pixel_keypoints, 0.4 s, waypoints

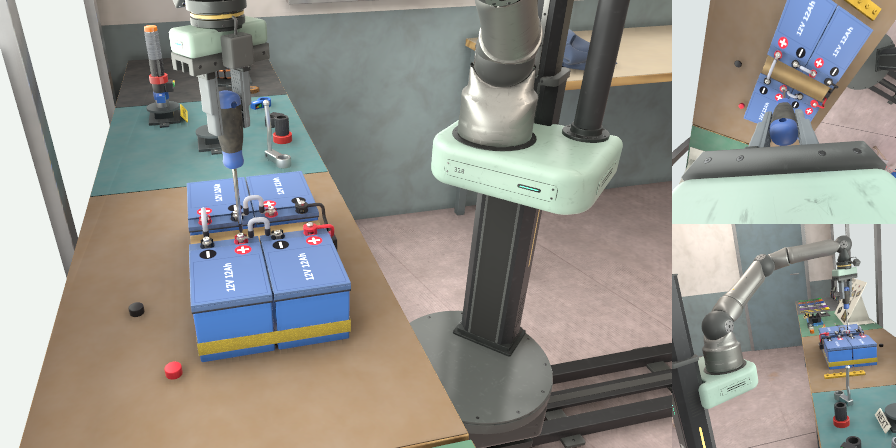R -138 -132 756, 1 87 50, 72 -35 60, 31. Camera 1312, -1 -87 -50

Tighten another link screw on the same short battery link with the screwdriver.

R383201497392350506392341489
